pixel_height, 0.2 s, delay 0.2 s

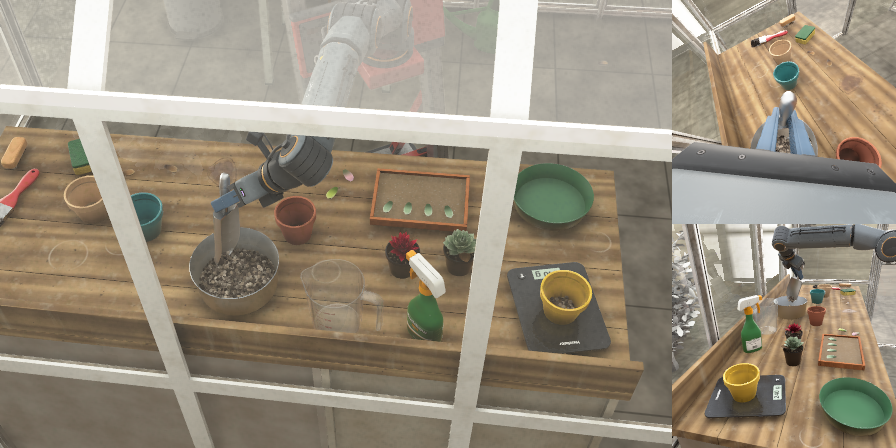R -280 1303 1150, -67 70 26, 61 32 73, 17. Camera 1522, -3 77 64, 100 4 0

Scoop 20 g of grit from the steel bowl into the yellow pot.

R232220190523478534483
